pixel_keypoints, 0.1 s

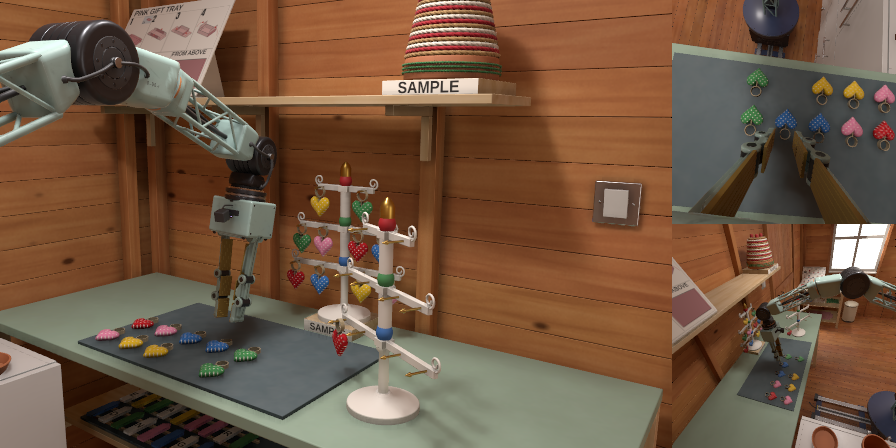R -232 184 1341, -14 99 3, -81 -13 58, 36. Base. Camera 510, 1 -98 -17

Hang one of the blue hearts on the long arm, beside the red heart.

R400552508402636505384629505 B500500500
